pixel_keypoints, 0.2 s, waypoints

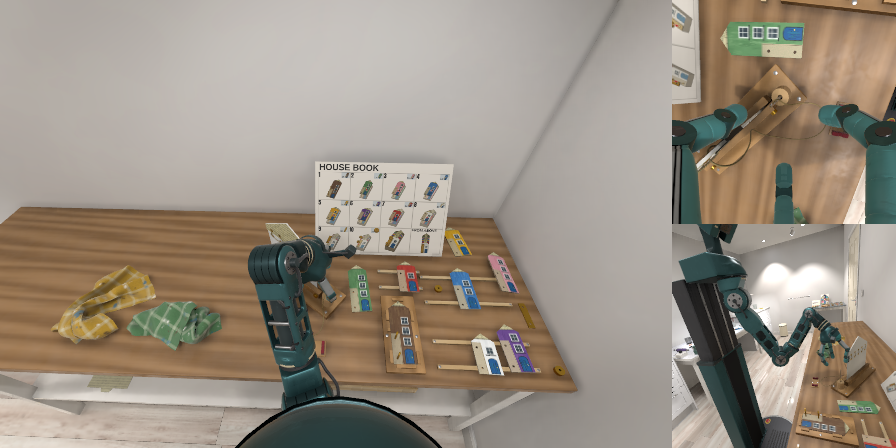R -43 140 686, 14 56 81, -39 79 -48, 77, tips 0 -48 153, 40 23 153, -40 23 153. Base. Camera 755, 0 -69 -72

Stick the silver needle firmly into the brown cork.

R456566460481558471467621480t500499500i503502500m496502499 B500500500
